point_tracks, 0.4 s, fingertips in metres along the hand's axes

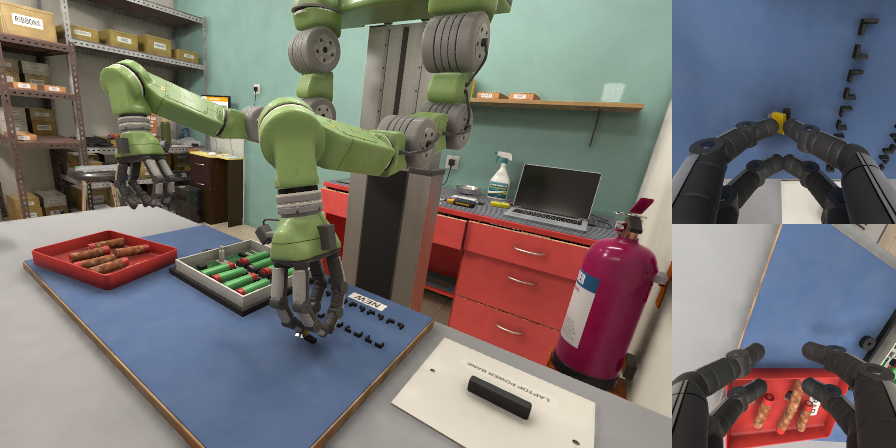R -418 -52 766, 10 98 15, 97 -6 -23, 32, tips 19 -24 146, 18 24 147, -18 24 146, -18 -24 146. L -28 134 468, 12 99 12, 63 -17 76, 3, tips 18 6 146, 18 -13 146, -18 -7 146, -18 6 146. Base. Camera 314, 9 -96 -28
0: (137.8, 145.1, 0.748)
1: (138.1, 200.8, 0.772)
2: (157.7, 198.9, 0.760)
3 thumb: (0.019, -0.024, 0.146)
4 index: (0.018, 0.024, 0.147)
5 middle: (-0.018, 0.024, 0.146)
6 ring: (-0.018, -0.024, 0.146)
10: (303.1, 234.8, 0.453)
11: (320.1, 318.1, 0.477)
12: (308.8, 324.6, 0.459)
13 thumb: (0.018, 0.006, 0.146)
14 index: (0.018, -0.013, 0.146)
15 middle: (-0.018, -0.007, 0.146)
16 ring: (-0.018, 0.006, 0.146)
base: (0.000, 0.000, 0.000)

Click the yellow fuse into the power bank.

0: (137.7, 144.8, 0.748)
1: (138.0, 200.5, 0.772)
2: (157.6, 198.7, 0.760)
10: (303.2, 232.7, 0.452)
11: (319.6, 316.7, 0.474)
12: (309.7, 322.3, 0.459)
13 thumb: (0.018, 0.003, 0.145)
14 index: (0.018, -0.006, 0.144)
15 middle: (-0.018, -0.001, 0.144)
16 ring: (-0.018, -0.001, 0.143)
